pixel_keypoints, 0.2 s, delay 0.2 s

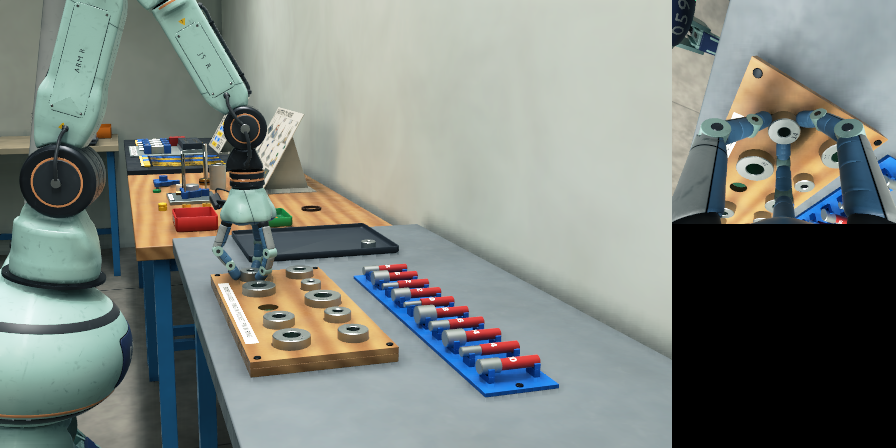R -150 83 1348, 1 98 20, 96 -7 27, 34, tips 0 -24 145, 21 12 146, -22 12 146. Base. Camera 380, 0 -98 -20

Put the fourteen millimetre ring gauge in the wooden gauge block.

R418443505401547502439542507t500492500i507504500m494504500
